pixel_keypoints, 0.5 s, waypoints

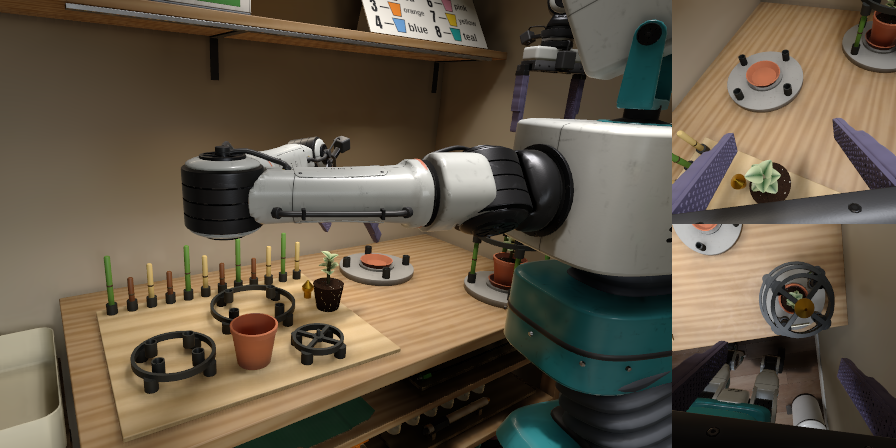R 463 -216 1002, -5 96 28, 96 -3 28, 128. L 32 13 975, 32 50 80, 87 18 -46, 112. Base. Camera 483, 5 -96 -28

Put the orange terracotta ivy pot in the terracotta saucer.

R713271500676354500730356500 L411507338476575302437541359
